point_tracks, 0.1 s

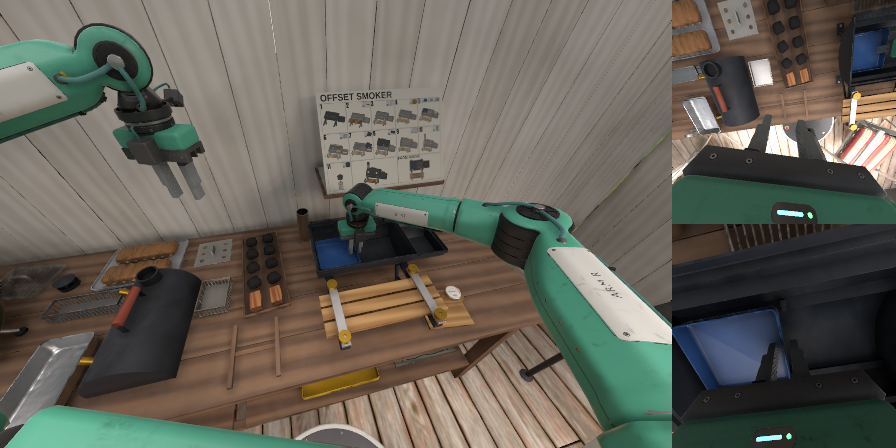R 64 86 763, 0 75 66, 98 -15 16, 18. L -290 -63 435, 0 75 66, 99 8 -9, 36. Base. Head 6 41. Camera 681, 0 -75 -66
0: (355.9, 221.6, 0.684)
1: (348.3, 249.1, 0.760)
2: (359.2, 247.2, 0.766)
10: (152.5, 126.4, 0.356)
11: (199.3, 191.3, 0.433)
12: (172.4, 189.5, 0.438)
base: (0.000, 0.000, 0.000)
head: (0.103, 0.715)

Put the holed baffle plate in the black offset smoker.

0: (356.1, 219.6, 0.679)
1: (348.5, 247.5, 0.755)
2: (359.4, 245.6, 0.761)
10: (154.1, 128.8, 0.363)
11: (198.4, 192.2, 0.440)
12: (174.7, 190.5, 0.444)
head: (0.102, 0.716)
